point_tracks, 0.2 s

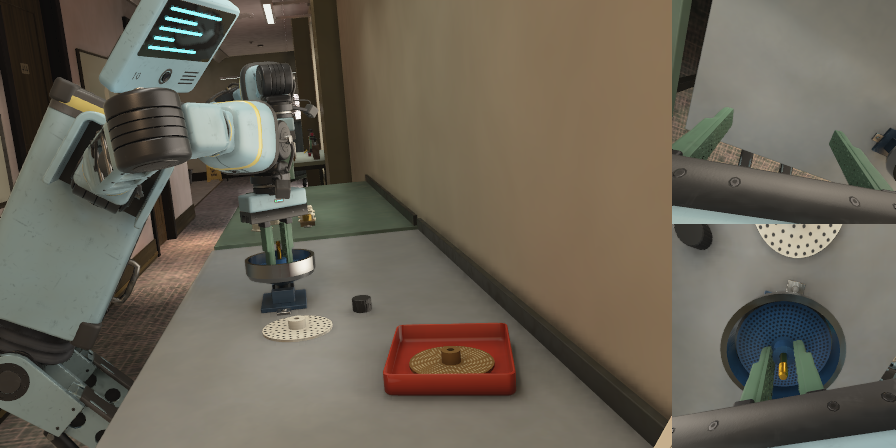R -101 62 1144, 9 98 17, -84 17 -51, 23. L -119 -119 1470, 9 98 17, 27 14 -95, 110. Base. Camera 333, -9 -98 -17
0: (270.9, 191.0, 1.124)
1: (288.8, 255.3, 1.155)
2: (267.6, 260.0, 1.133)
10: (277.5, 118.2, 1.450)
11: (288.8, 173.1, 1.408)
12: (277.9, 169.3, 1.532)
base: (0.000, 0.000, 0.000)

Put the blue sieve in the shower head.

0: (271.0, 192.1, 1.124)
1: (283.4, 257.6, 1.149)
2: (273.4, 259.8, 1.139)
10: (277.5, 118.2, 1.450)
11: (288.8, 173.1, 1.409)
12: (277.9, 169.3, 1.532)
